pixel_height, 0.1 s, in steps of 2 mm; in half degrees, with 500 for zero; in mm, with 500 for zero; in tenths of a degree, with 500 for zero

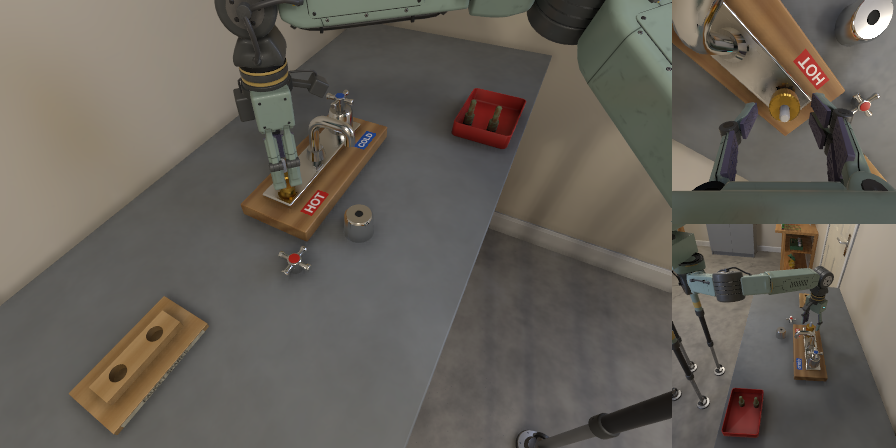R -104 387 457, 0 100 0, 29 0 -96, 67. Base. Camera 1243, -3 77 64, 100 3 0

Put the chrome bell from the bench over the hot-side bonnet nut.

R282150443500497500500 B500500500
